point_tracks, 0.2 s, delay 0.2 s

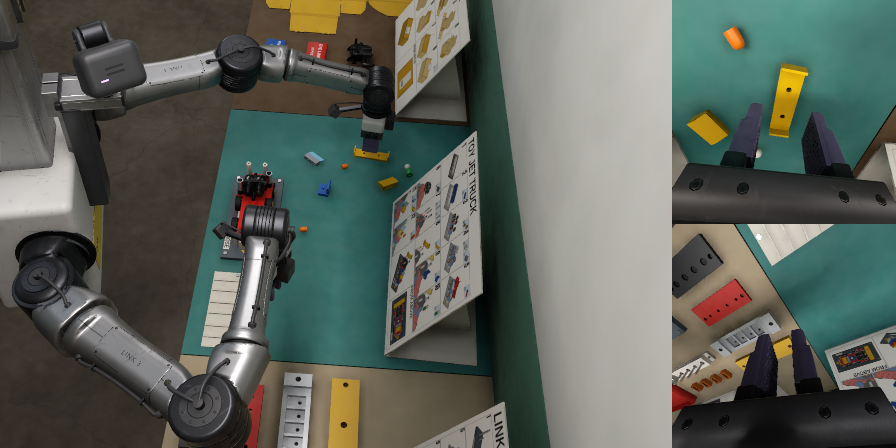R -126 115 1402, -5 63 77, 39 -70 60, 18. L 89 -208 1900, -6 63 77, 17 -76 63, 42. Base. Camera 2194, 5 -63 -78
0: (265.4, 246.1, 1.309)
1: (262.0, 293.5, 1.391)
2: (271.2, 278.1, 1.414)
10: (375.7, 103.1, 1.807)
11: (372.4, 131.0, 1.919)
12: (369.0, 148.0, 1.880)
base: (0.000, 0.000, 0.000)

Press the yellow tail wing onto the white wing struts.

0: (265.5, 246.1, 1.309)
1: (262.2, 293.5, 1.391)
2: (271.3, 278.1, 1.413)
10: (376.3, 107.7, 1.820)
11: (373.9, 135.0, 1.932)
12: (370.2, 152.0, 1.893)
